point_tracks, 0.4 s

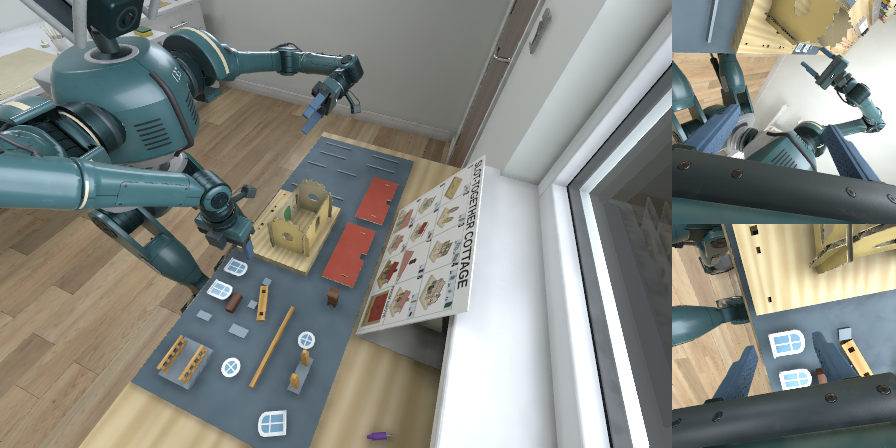R -241 61 720, -4 58 81, 94 30 -17, 65. L -82 -287 844, -60 79 -14, 14 -7 -99, 100. Base. Camera 679, 5 -65 -76
0: (221.2, 218.5, 0.623)
1: (219.2, 242.7, 0.727)
2: (250.4, 253.8, 0.713)
10: (331.7, 90.2, 0.861)
11: (307.0, 111.9, 0.785)
12: (305.1, 129.0, 0.904)
base: (0.000, 0.000, 0.000)

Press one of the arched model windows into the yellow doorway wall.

0: (221.4, 224.0, 0.623)
1: (218.2, 250.0, 0.723)
2: (248.8, 262.1, 0.706)
